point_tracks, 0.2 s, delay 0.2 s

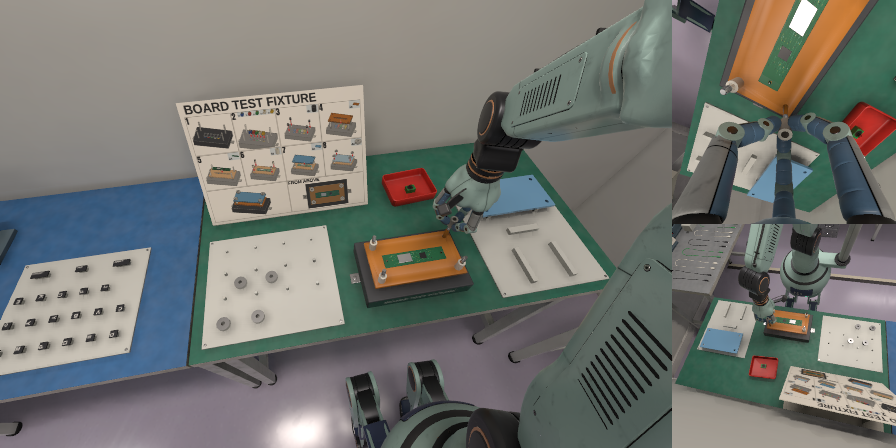R 254 -6 623, 0 57 82, -17 -81 56, 10, tips 0 -12 146, 12 7 145, -11 6 145. Base. Head -10 56. Camera 643, 0 -56 -83
0: (475.3, 182.1, 0.524)
1: (455.9, 225.9, 0.615)
2: (450.4, 214.8, 0.631)
3: (0.000, -0.012, 0.146)
4: (0.012, 0.007, 0.145)
5: (-0.011, 0.006, 0.145)
base: (0.000, 0.000, 0.000)
head: (-0.175, 0.976)

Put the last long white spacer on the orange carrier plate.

0: (474.3, 183.3, 0.527)
1: (454.3, 224.8, 0.620)
2: (450.7, 217.3, 0.631)
3: (0.000, -0.001, 0.140)
4: (-0.004, -0.001, 0.136)
5: (0.004, 0.000, 0.136)
